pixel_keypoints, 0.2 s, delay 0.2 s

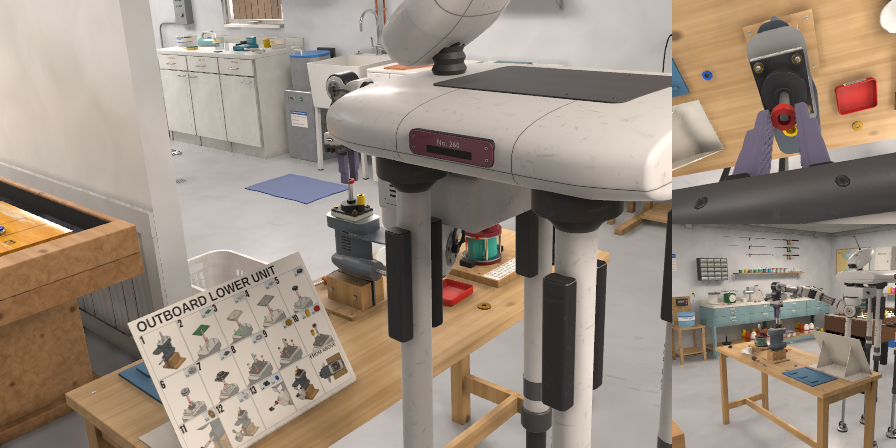R 33 -115 1868, 7 94 33, 71 -28 65, 21. Base. Camera 858, -7 -94 -33

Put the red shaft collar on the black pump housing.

R510372504509445505518440503 B500500500
